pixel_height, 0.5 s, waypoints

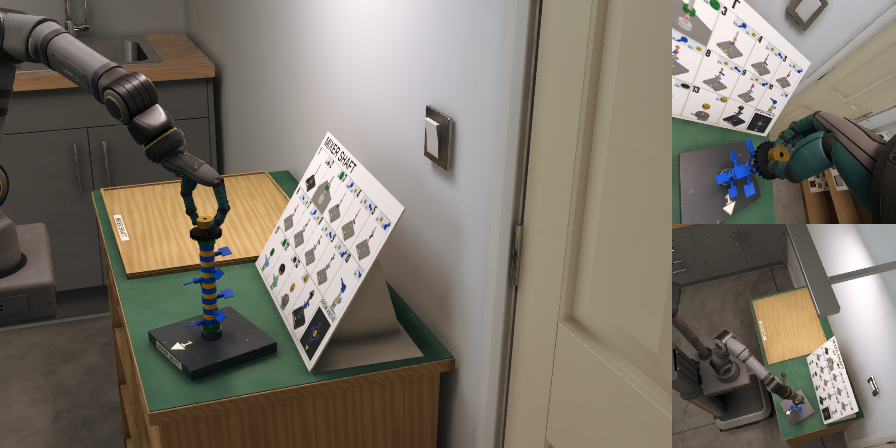R -203 532 1315, 0 100 0, 95 0 -33, 17, tips 12 25 104, 20 54 105, 5 56 105. Base. Camera 760, 0 38 93, 100 0 0

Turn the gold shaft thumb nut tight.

R205218228500548500484t504522492i498491497m500489495 B500500500
